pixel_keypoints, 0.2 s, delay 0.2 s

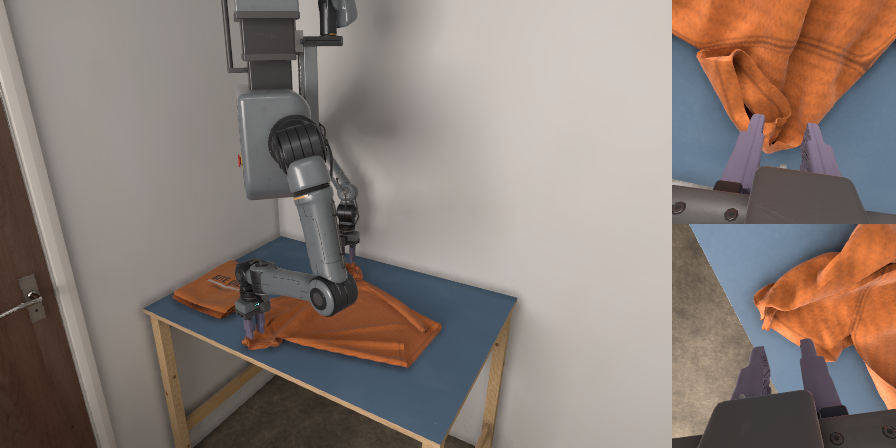R -253 336 1410, 2 93 36, 68 -28 68, 30. L 47 144 1885, 2 93 37, -89 -15 43, 35. Base. Camera 892, -1 -93 -37

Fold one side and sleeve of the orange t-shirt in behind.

R431597488425654487441642491 L503504482498544478508546485 B500500500
